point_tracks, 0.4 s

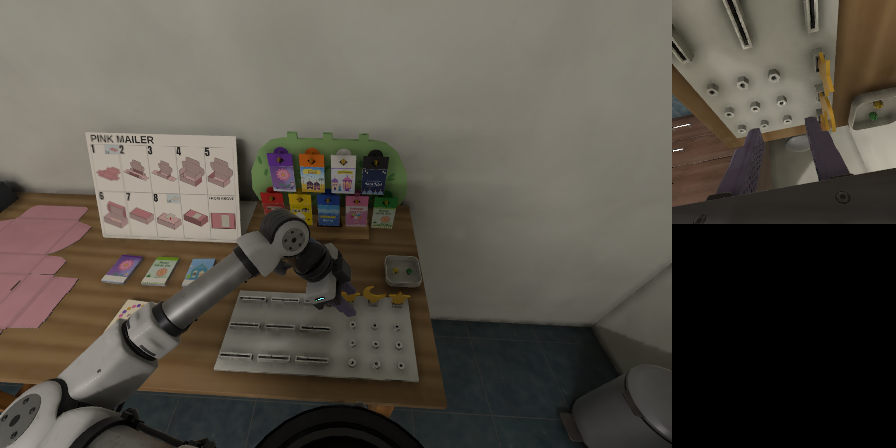R 28 157 601, 49 64 59, 5 -69 72, 40. Base. Camera 1402, 0 -72 -69
0: (317.7, 266.9, 0.530)
1: (348.4, 312.6, 0.579)
2: (348.8, 286.7, 0.622)
base: (0.000, 0.000, 0.000)

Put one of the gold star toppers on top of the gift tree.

0: (317.7, 266.9, 0.529)
1: (348.4, 312.7, 0.578)
2: (348.8, 286.8, 0.622)
base: (0.061, 0.000, 0.000)
